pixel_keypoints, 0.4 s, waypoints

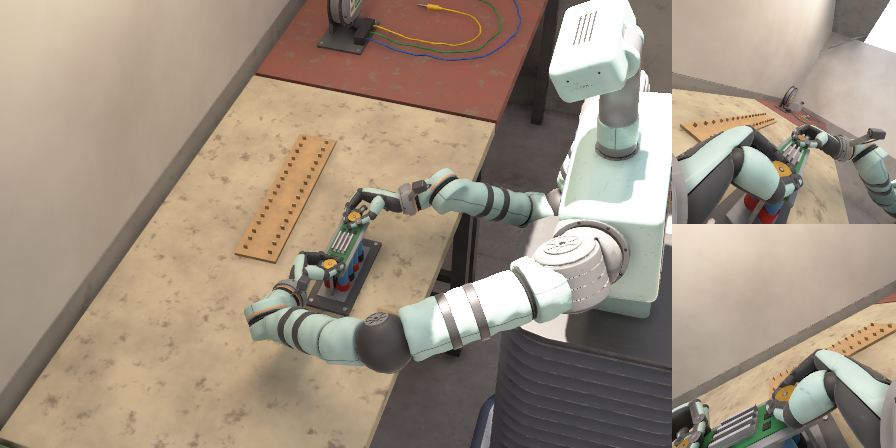R 21 -5 1860, -71 66 -23, -66 -52 54, 1, tips 15 26 103, 15 38 101, 5 40 53. L 2 72 1786, 89 -13 44, 41 65 -64, 0, tips 16 -27 103, 15 -38 101, 5 -37 48. Base. Camera 1422, -5 -70 -71

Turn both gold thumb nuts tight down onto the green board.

R554444494509501498505494497t503537480i505479485m500498501 L444556507506559498504548498t502465481i505521485m501500505 B500500500
